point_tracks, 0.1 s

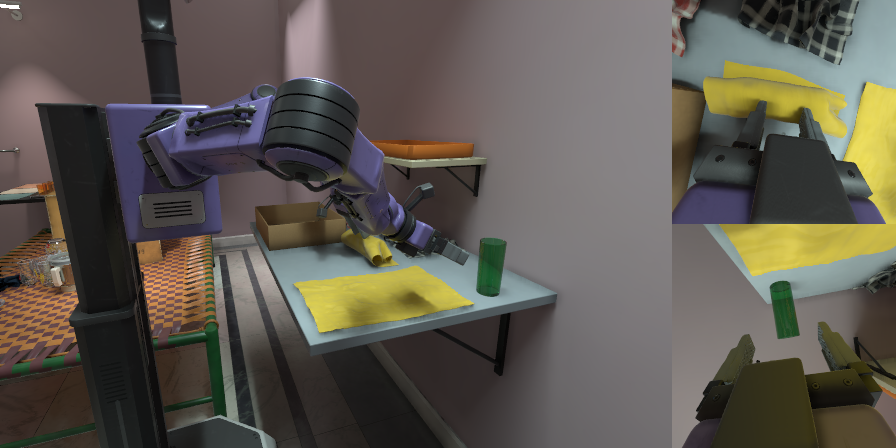R 241 57 793, 81 39 44, -37 -24 89, 92. L 78 23 1120, 45 80 40, 42 21 -88, 49. Base. Camera 1191, -1 -97 -26
0: (405.4, 227.8, 0.740)
1: (462.1, 257.2, 0.743)
2: (429.1, 241.5, 0.843)
10: (343.3, 198.5, 1.072)
11: (365.6, 233.0, 1.090)
12: (355.0, 228.0, 1.150)
base: (0.000, 0.000, 0.000)

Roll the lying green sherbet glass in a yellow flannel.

0: (405.5, 227.8, 0.740)
1: (462.1, 257.3, 0.743)
2: (429.2, 241.6, 0.843)
10: (340.4, 203.4, 1.072)
11: (362.6, 237.9, 1.089)
12: (352.1, 232.6, 1.150)
